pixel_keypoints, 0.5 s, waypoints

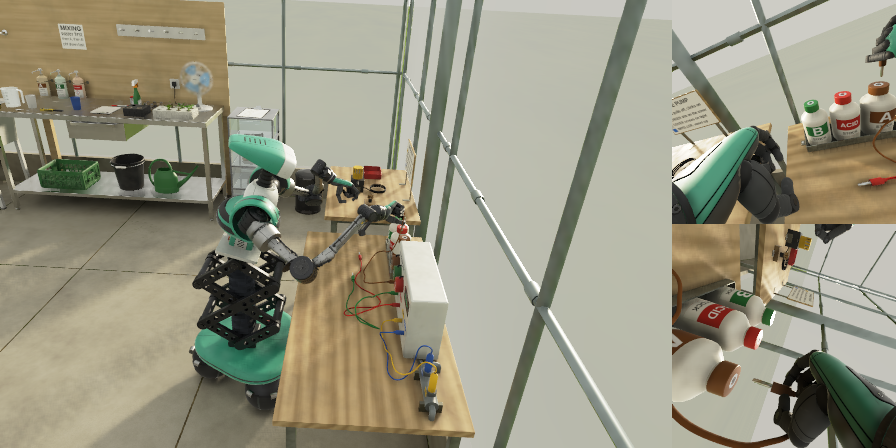R 295 -13 1942, 91 37 19, 3 -52 85, 0, tips 17 37 104, 19 59 107, 7 45 62, -10 43 56, -22 42 51. L 64 -100 2203, 22 95 19, -95 26 -17, 14, tips 18 -26 106, 17 -67 108, 7 -43 74, -10 -40 66, -22 -39 59. Base. Camera 1111, 5 -89 -45

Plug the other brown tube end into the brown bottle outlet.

R547482500572499499572495499t505528479i507470476m500500500r500500500l500500500 L507430500t500500500i500500500m500500500r500500500l500500500 B500500500
